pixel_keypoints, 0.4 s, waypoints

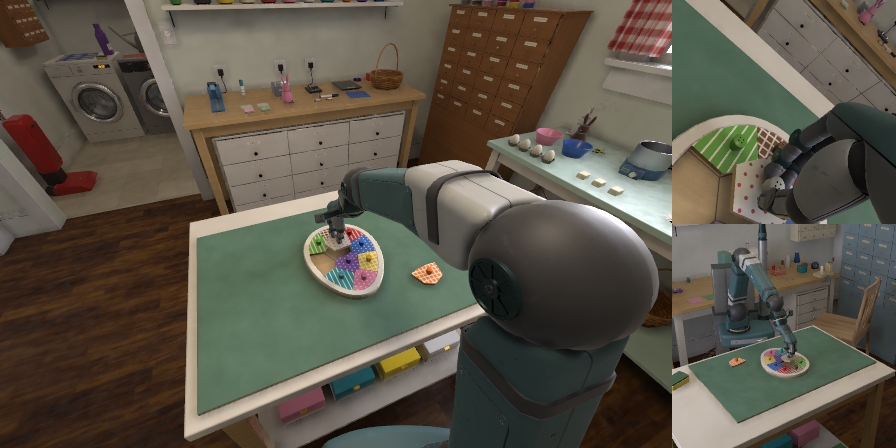R 5 31 724, 1 80 60, -29 -58 77, 10, tips 16 34 125, 24 58 126, 7 59 126. Base. Camera 574, 0 -75 -66

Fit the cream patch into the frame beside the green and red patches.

R501463514503524516500518506t500503499i499498500m500498499 B500500500
